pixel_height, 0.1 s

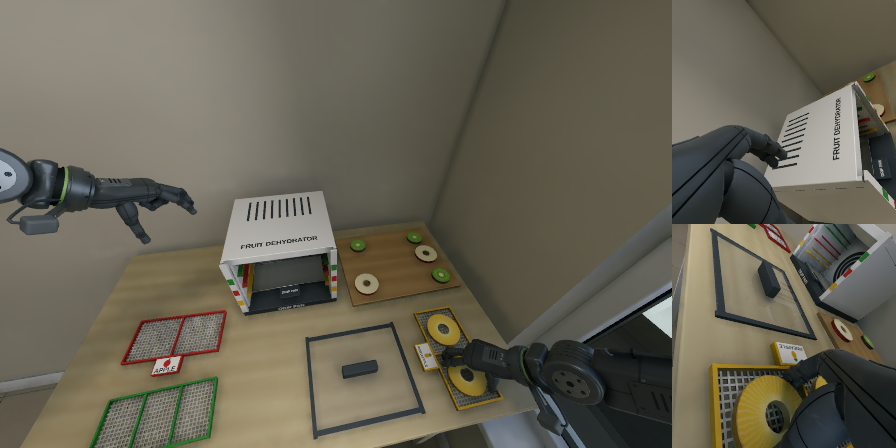R 291 602 174, 0 100 0, -82 0 57, 81, tips 13 -11 103, 20 89 104, 5 90 105, -8 34 55, -18 33 50. L -312 296 334, 15 98 15, -68 21 -70, 77, tips 13 6 104, 20 -84 105, 5 -84 105, -8 -33 55, -18 -33 50. Base. Camera 618, 0 67 75, 100 0 0

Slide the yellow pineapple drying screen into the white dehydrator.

R467373018t500500500i500500500m500500500r500500500l500499500 L167222322500500500500t500501500i500499500m500500500r500500499l500500500
